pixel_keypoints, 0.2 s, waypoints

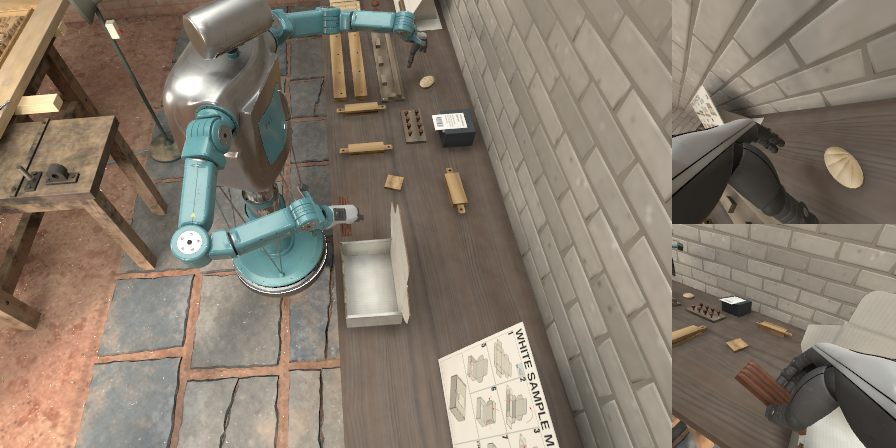R 25 -21 1307, 3 12 99, 100 -8 -2, 27, tips 15 26 124, 21 68 126, 4 68 125. L 321 -666 1740, 5 55 84, -57 71 -42, 96, tips 15 10 123, 21 -103 125, 4 -104 125. Base. Camera 2058, -6 -55 -83

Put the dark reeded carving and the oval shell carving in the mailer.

R507478500502488500512487500t502516496i499488497m500495498 L582209500572262500586238500t500500500i500500500m500500500 B515496472
